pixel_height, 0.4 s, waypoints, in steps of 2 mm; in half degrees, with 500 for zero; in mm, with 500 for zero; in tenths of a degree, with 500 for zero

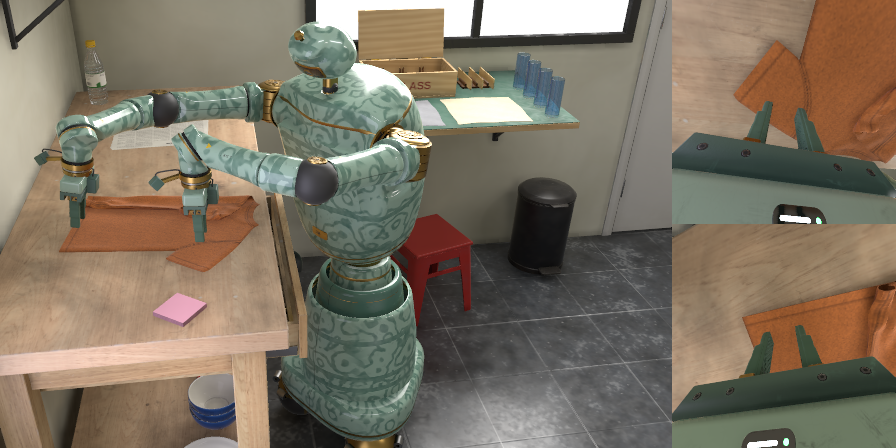R -588 803 1436, -15 99 -1, -4 0 100, 32. L -293 801 1376, 0 100 0, -4 0 100, 32. Base. Camera 1737, 1 49 87, 100 -1 0

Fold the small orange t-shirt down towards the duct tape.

R070228462499500506500 L198246461500500500500
